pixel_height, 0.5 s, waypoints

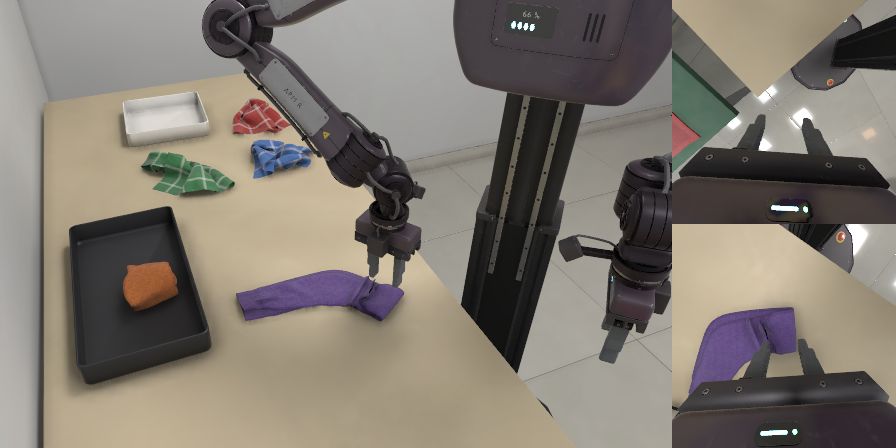R 93 724 816, 1 100 0, 82 -1 -57, 40. L 390 622 565, 1 100 0, 39 0 92, 52. Base. Camera 803, 0 60 80, 100 0 0

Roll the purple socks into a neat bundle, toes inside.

R390276081506500510500 L609337181 B500500500
